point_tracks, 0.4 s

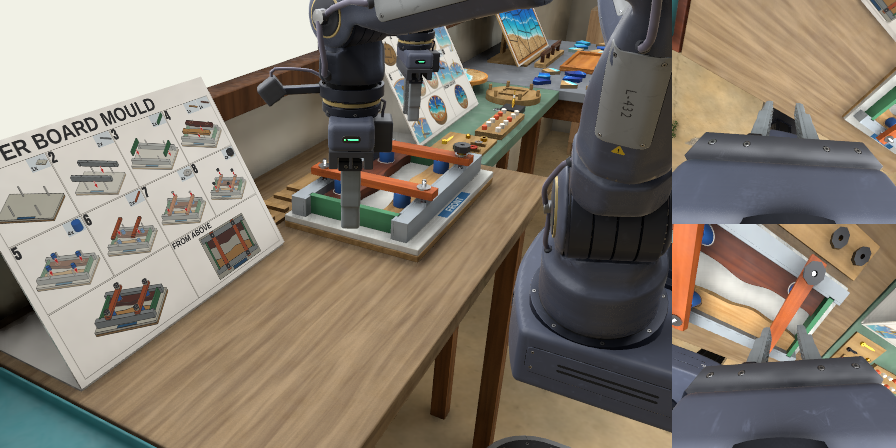R 144 -217 1228, -1 89 45, -8 -45 89, 37. L 17 -16 750, 0 89 45, 2 -45 89, 31. Base. Camera 515, 0 -89 -45
0: (413.8, 46.6, 1.174)
1: (412.8, 114.5, 1.203)
2: (407.2, 105.8, 1.253)
10: (350.5, 109.6, 0.695)
11: (349.5, 200.0, 0.772)
12: (349.3, 218.7, 0.727)
base: (0.000, 0.000, 0.000)

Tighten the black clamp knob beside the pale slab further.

0: (433.4, 48.8, 1.157)
1: (442.4, 115.9, 1.195)
2: (416.4, 110.5, 1.226)
10: (350.6, 109.5, 0.696)
11: (349.5, 199.9, 0.772)
12: (349.4, 218.6, 0.727)
